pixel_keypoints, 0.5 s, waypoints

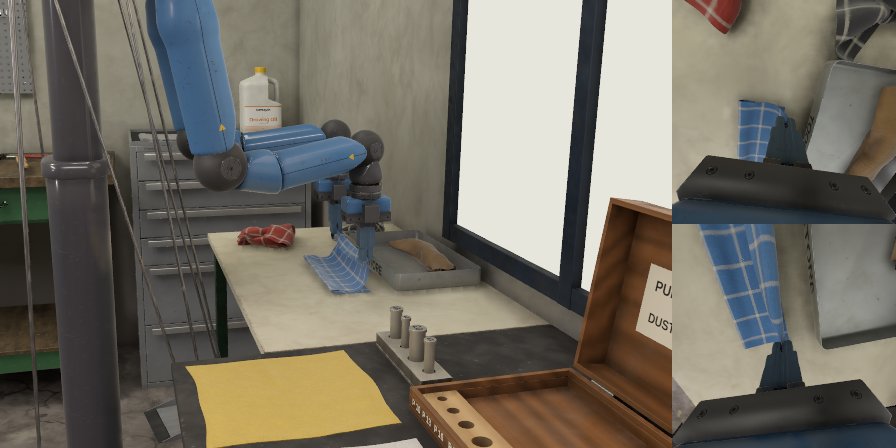R 62 63 1542, 0 97 23, 97 -6 24, 2. L 0 9 1772, 1 97 23, 97 -7 24, 2. Base. Camera 1289, 1 -97 -23

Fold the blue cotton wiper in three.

R533465502527548503534548502 L503435503504508502499508503 B500500500
